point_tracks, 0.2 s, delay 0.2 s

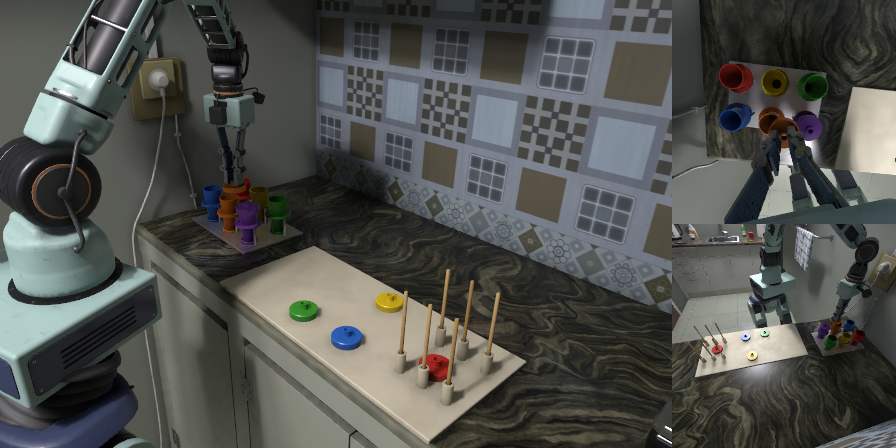R -235 -112 1207, -2 91 41, 89 20 -41, 13. Base. Camera 560, 2 -91 -42
0: (229.5, 122.7, 1.157)
1: (226.8, 173.2, 1.214)
2: (238.6, 175.6, 1.200)
base: (0.000, 0.000, 0.000)

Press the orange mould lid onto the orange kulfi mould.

0: (224.2, 132.8, 1.190)
1: (222.4, 181.7, 1.245)
2: (232.8, 183.9, 1.233)
